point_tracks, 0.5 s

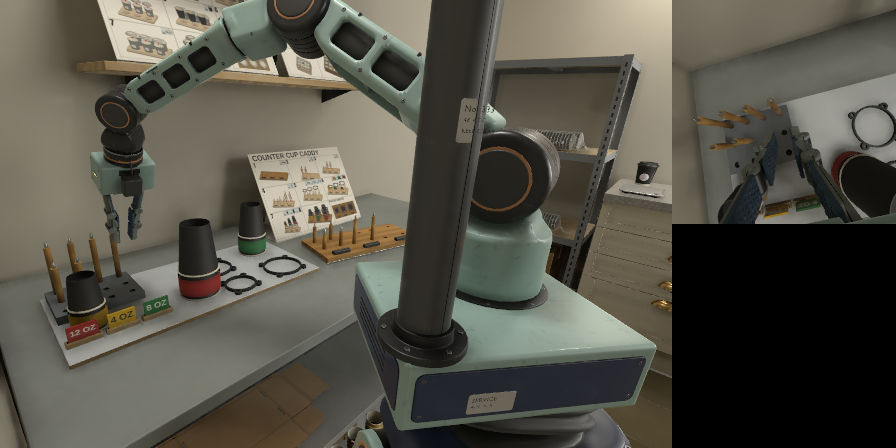R -457 15 778, -33 76 56, 69 -21 69, 21. Camera 445, 4 -94 -33
0: (122.8, 184.0, 0.712)
1: (112.3, 232.0, 0.764)
2: (133.2, 227.8, 0.793)

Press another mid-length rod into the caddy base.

0: (70.9, 193.5, 0.663)
1: (63.2, 243.9, 0.716)
2: (87.3, 239.0, 0.745)
